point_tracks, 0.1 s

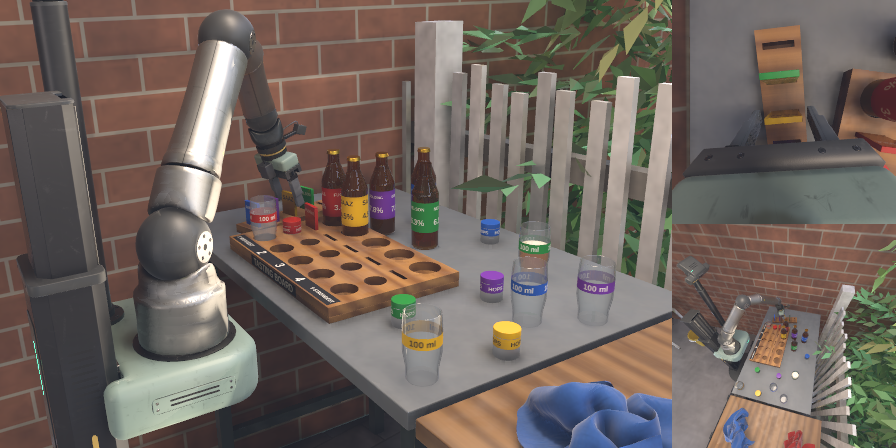R -113 -64 1662, 26 83 50, 68 21 -70, 65. Base. Camera 522, -3 -95 -32
0: (273.3, 153.3, 1.602)
1: (277.4, 193.5, 1.692)
2: (299.5, 200.1, 1.632)
base: (0.000, 0.000, 0.000)

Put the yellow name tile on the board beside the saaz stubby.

0: (273.2, 153.8, 1.602)
1: (277.4, 194.0, 1.692)
2: (299.5, 200.6, 1.632)
